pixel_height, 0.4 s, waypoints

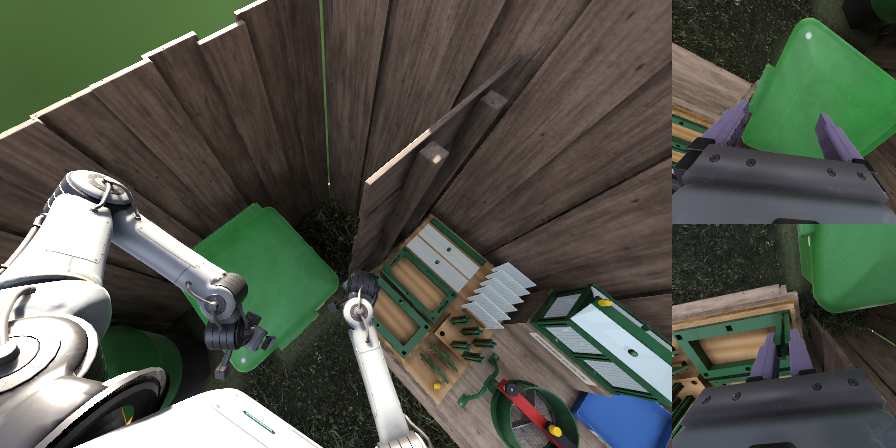R 69 885 119, 1 100 0, -68 0 73, 19. L -226 784 8, 0 100 0, -88 0 48, 94. Base. Camera 1019, 0 92 40, 100 0 0

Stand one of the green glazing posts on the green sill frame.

R356296133500500500513 L255331235 B500500500
